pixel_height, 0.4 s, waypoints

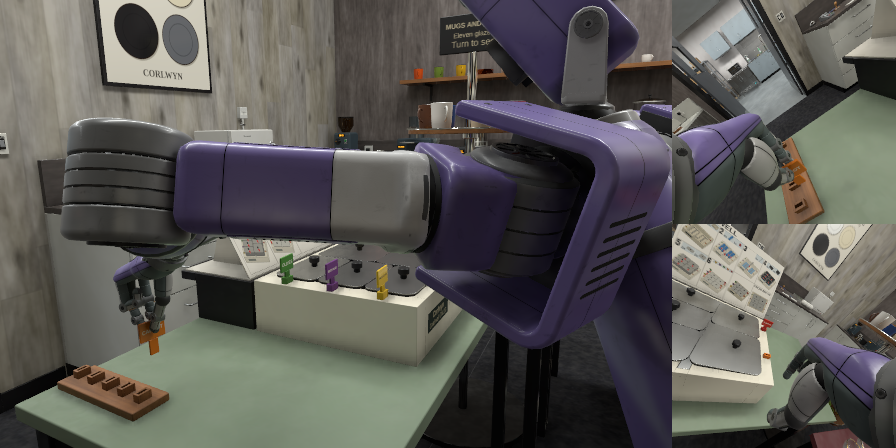R 384 183 1070, -9 99 14, -55 -17 82, 32, tips 16 15 124, 15 80 125, 6 44 75, -10 40 66. L -306 297 729, -7 100 6, 86 9 -50, 0, tips 14 -37 124, 23 -50 126, 6 -52 125, -10 -41 57. Base. Camera 426, 0 19 98, 100 2 0

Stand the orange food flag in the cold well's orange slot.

R507207243500500500499t500500500i500500500m500500499r500501499 L210292165499498490500t502486495i498509497m500506497r500500500 B500500500
